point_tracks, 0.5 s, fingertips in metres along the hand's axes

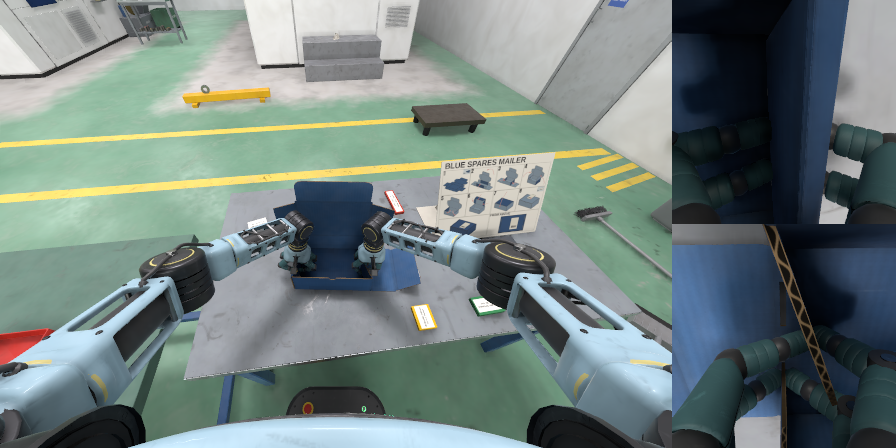R 110 150 776, -1 64 77, -100 -3 1, 0, tips 18 12 121, 19 27 130, -19 6 125, -19 -8 125. L -136 156 785, -14 68 72, -99 -11 -8, 6, tips 19 9 107, 19 -13 103, -19 -14 106, -19 8 107. Base. Head 0 50. Camera 707, 0 -64 -77
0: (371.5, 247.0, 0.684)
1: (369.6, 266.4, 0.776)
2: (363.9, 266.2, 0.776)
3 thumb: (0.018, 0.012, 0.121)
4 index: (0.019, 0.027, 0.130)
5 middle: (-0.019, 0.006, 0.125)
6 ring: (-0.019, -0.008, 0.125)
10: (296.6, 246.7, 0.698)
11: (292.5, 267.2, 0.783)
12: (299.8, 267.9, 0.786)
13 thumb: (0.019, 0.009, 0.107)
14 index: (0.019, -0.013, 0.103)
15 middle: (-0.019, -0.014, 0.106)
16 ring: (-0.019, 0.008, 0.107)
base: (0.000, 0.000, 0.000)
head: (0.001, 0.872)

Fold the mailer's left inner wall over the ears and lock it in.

0: (371.1, 247.5, 0.688)
1: (369.7, 266.9, 0.779)
2: (363.9, 266.7, 0.780)
3 thumb: (0.019, 0.021, 0.113)
4 index: (0.019, 0.016, 0.127)
5 middle: (-0.019, -0.002, 0.120)
6 ring: (-0.019, 0.000, 0.121)
10: (296.5, 248.5, 0.708)
11: (293.1, 268.8, 0.793)
12: (299.3, 269.4, 0.795)
13 thumb: (0.019, 0.006, 0.102)
14 index: (0.019, -0.012, 0.105)
15 middle: (-0.019, -0.012, 0.107)
16 ring: (-0.019, 0.001, 0.099)
base: (0.000, 0.000, -0.001)
